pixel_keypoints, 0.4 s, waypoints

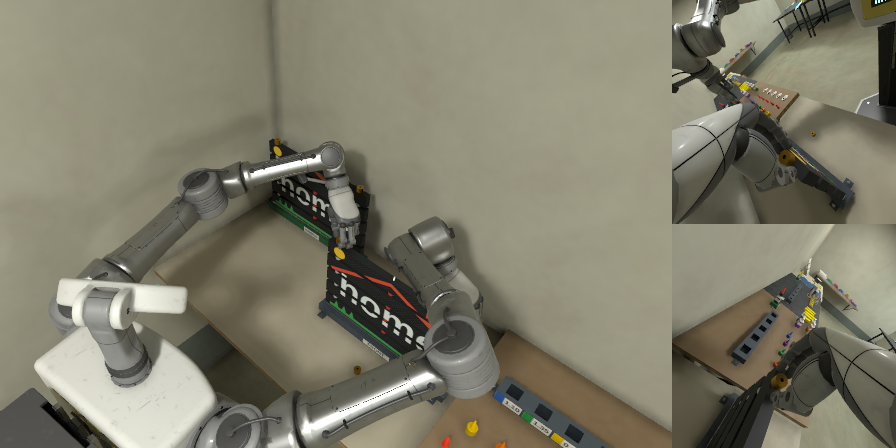R 293 223 1164, -4 74 67, 75 47 -47, 30, tips 15 28 134, 25 75 135, 6 72 135, -11 45 67. L 11 41 1343, -4 74 68, -44 -62 65, 27, tips 15 -29 134, 25 -72 135, 7 -72 135, -11 -43 71. Base. Camera 1270, 4 -73 -68

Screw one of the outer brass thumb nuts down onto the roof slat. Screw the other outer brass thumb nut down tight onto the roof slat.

R632587500611633493628639508t500501500i500497500m500501500r500499504 L505472500497515495509525505t500501500i500500500m500499500r500500501
